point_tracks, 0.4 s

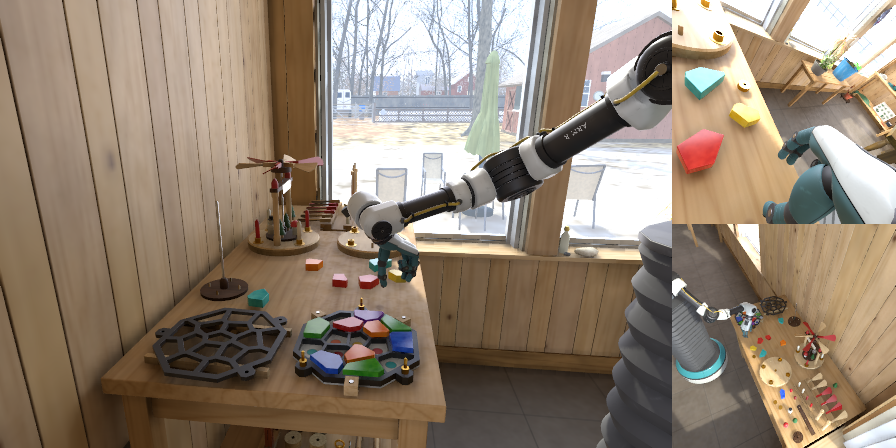R 148 136 1040, 0 96 28, 85 -15 50, 55, tips 15 12 124, 24 81 125, 7 82 125, -10 41 66, -22 40 59. Base. Camera 489, 0 -96 -29
0: (396.4, 231.7, 1.006)
1: (382.6, 281.0, 1.022)
2: (406.0, 274.5, 1.059)
3: (0.015, 0.012, 0.124)
4: (0.024, 0.081, 0.125)
5: (0.007, 0.082, 0.125)
6: (-0.010, 0.041, 0.066)
7: (-0.022, 0.040, 0.059)
base: (0.000, 0.000, 0.000)

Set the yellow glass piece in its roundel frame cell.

0: (397.3, 231.2, 1.003)
1: (383.4, 280.6, 1.018)
2: (406.9, 274.1, 1.056)
3: (0.015, 0.011, 0.124)
7: (-0.022, 0.040, 0.060)
base: (0.007, -0.021, -0.060)
